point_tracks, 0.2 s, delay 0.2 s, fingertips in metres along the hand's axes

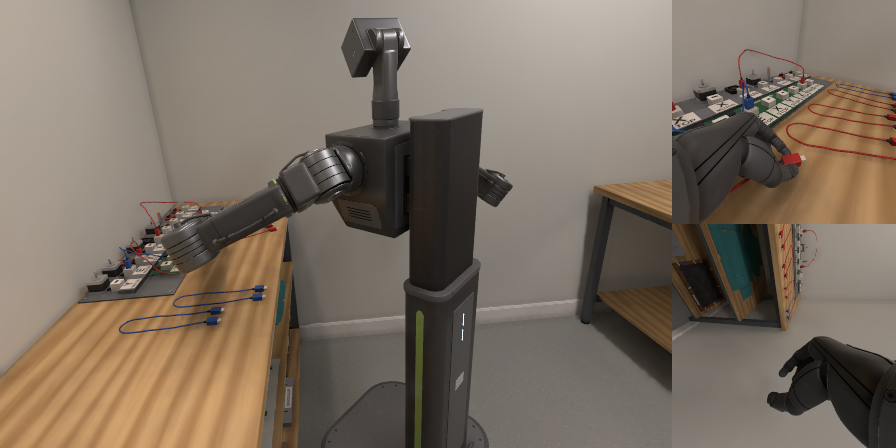R 247 -206 1593, 3 40 92, -100 0 3, 13, tips 13 21 104, 13 57 105, 5 37 62, -8 34 55, -18 33 50. L -377 58 1300, 40 44 81, 86 13 -49, 4, tips 13 -27 104, 13 -50 105, 6 -37 57, -8 -34 51, -18 -33 47. Base. Camera 526, -6 -93 -36
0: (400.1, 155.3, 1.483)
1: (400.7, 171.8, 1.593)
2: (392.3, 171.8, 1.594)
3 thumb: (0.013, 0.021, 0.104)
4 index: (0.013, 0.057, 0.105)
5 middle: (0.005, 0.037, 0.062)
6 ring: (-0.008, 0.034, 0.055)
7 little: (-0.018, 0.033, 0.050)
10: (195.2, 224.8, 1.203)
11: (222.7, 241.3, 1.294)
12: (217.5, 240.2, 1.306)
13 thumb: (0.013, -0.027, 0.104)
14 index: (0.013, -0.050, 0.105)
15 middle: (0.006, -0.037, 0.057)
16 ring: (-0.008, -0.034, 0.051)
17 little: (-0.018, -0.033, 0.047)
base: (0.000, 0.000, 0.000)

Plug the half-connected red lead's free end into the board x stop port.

0: (400.1, 155.3, 1.483)
1: (400.6, 171.8, 1.593)
2: (392.3, 171.8, 1.594)
3 thumb: (0.013, 0.020, 0.104)
7 little: (-0.018, 0.033, 0.049)
10: (195.1, 226.2, 1.181)
11: (222.9, 244.5, 1.268)
12: (218.8, 243.2, 1.279)
13 thumb: (0.013, -0.031, 0.103)
14 index: (0.013, -0.046, 0.104)
16 ring: (-0.009, -0.035, 0.050)
17 little: (-0.018, -0.033, 0.046)
